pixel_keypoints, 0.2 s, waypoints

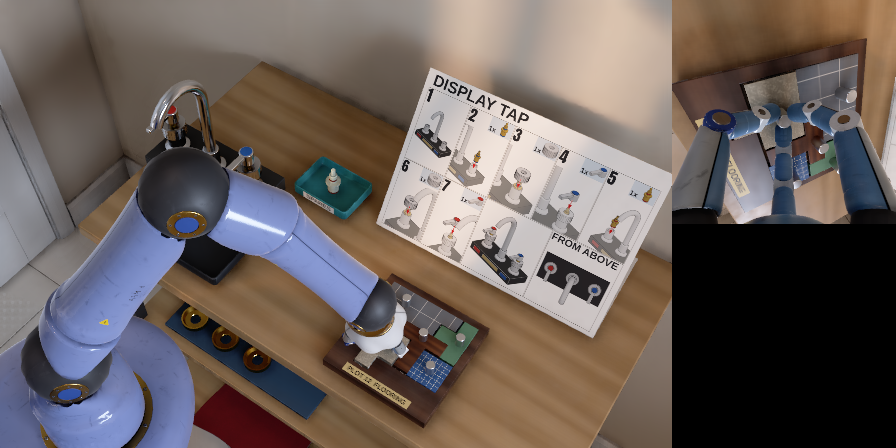R 70 174 1343, 11 28 95, 96 -30 -2, 10, tips 0 -13 144, 11 6 144, -12 6 144. Base. Camera 1212, 0 -61 -79

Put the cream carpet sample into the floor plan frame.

R537644501535665501551658501t500499500i500501500m499500500 B500500500
